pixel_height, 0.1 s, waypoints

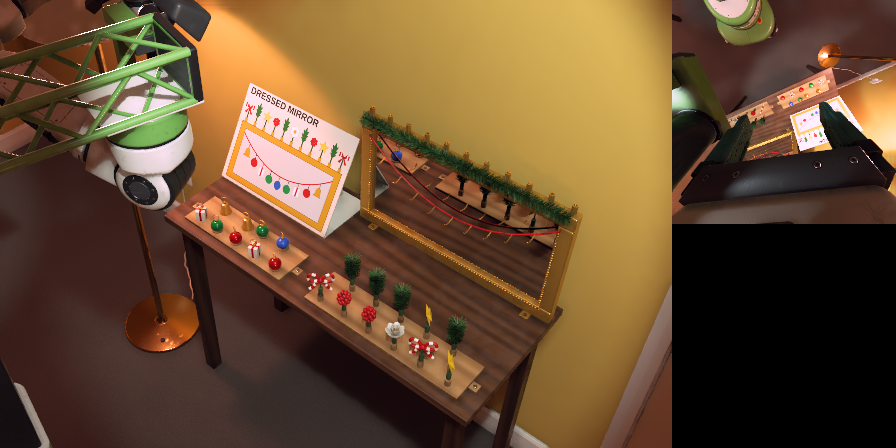R -374 832 1378, 0 100 0, -56 0 83, 94. Base. Camera 1545, 0 69 73, 100 0 0

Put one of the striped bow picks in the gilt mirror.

R149055712 B565399560
